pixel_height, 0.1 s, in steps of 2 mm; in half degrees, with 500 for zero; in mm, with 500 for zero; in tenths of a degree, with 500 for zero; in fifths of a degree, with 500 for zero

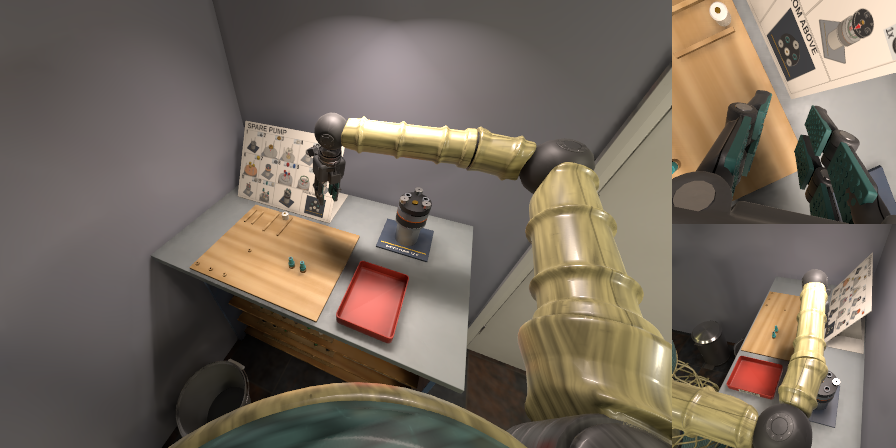R -31 490 667, -9 98 20, 90 -1 43, 35. Base. Head -13 43. Camera 1526, 0 68 73, 100 0 0

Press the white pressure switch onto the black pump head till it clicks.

R311196508505470504500 B500500500
